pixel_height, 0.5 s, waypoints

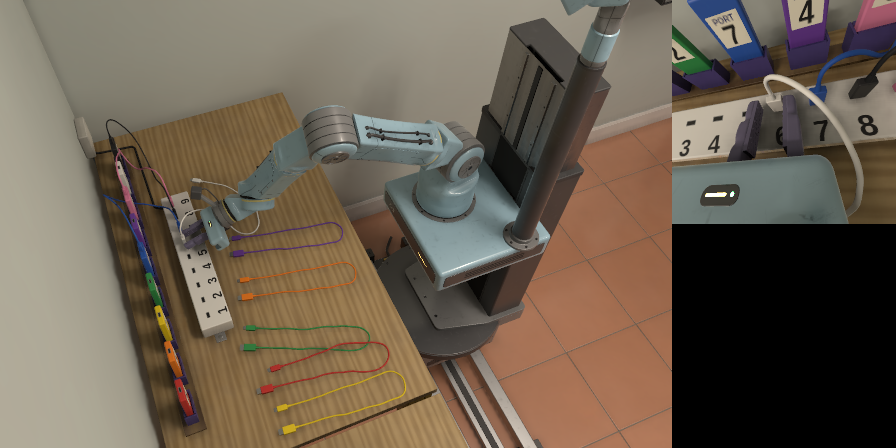R -350 1246 891, -87 36 -35, -37 1 93, 25. Base. Camera 1303, 0 80 60, 100 0 0

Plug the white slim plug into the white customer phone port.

R198226069500500500499 B500500500
